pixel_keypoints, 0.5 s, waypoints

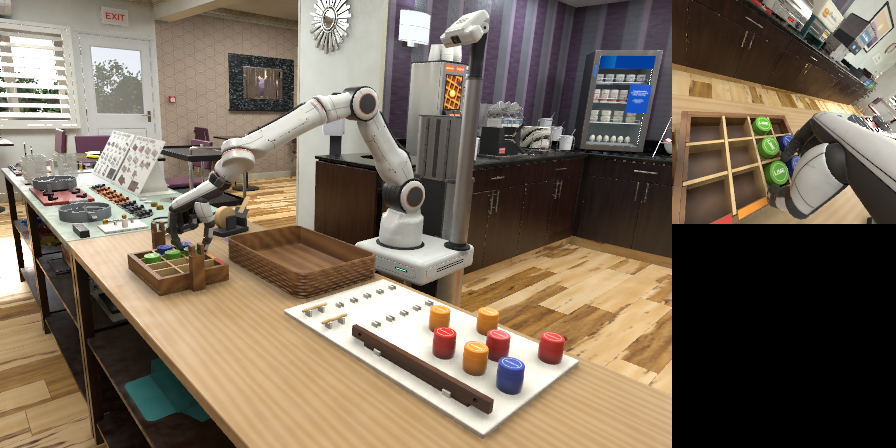R -411 61 1298, -4 97 26, -100 -6 6, 29, tips 21 32 176, 22 101 178, 9 64 89, -13 61 80, -32 59 72. Base. Camera 1248, 3 -97 -25

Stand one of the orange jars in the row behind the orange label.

R367426464379492465358490465t500498500i500502500m500497514r499496510l502499505 B500500500
